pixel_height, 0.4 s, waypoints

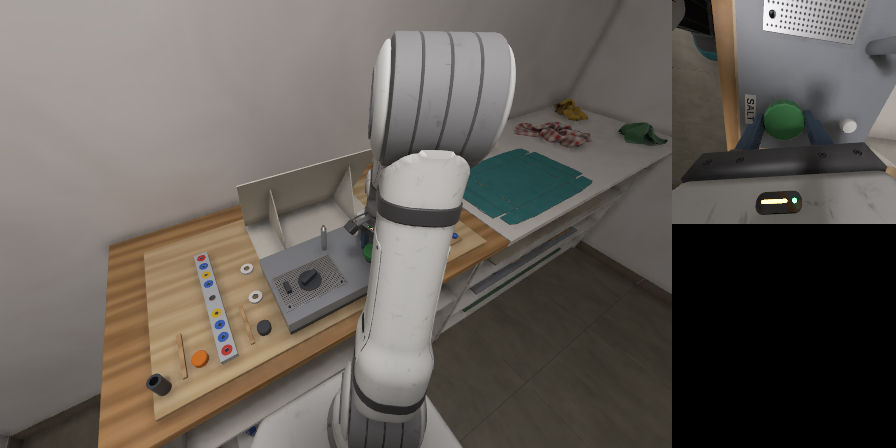R 104 568 490, 0 100 1, -67 0 74, 56. Base. Camera 660, 0 69 73, 100 0 0

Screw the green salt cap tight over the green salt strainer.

R372251088500565501496 B500500500
